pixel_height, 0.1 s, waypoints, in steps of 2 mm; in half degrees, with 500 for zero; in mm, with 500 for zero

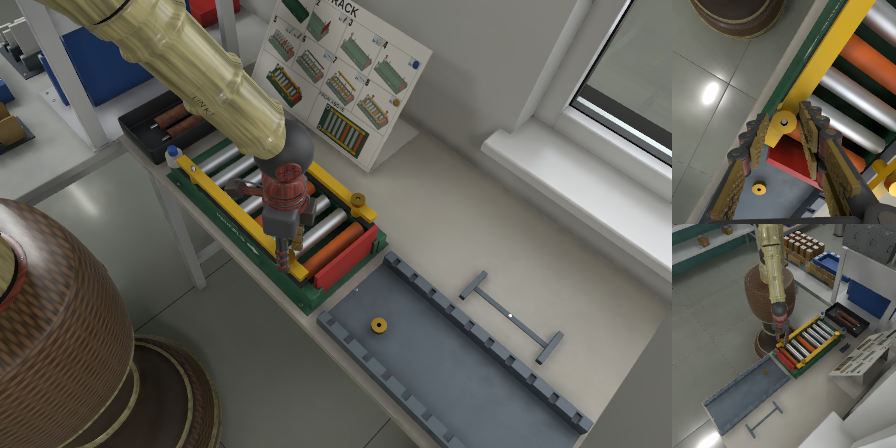R -45 778 444, -1 100 0, 19 0 98, 37. Camera 1694, 5 84 55, 100 -6 0

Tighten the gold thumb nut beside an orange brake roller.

R286252457501390500500
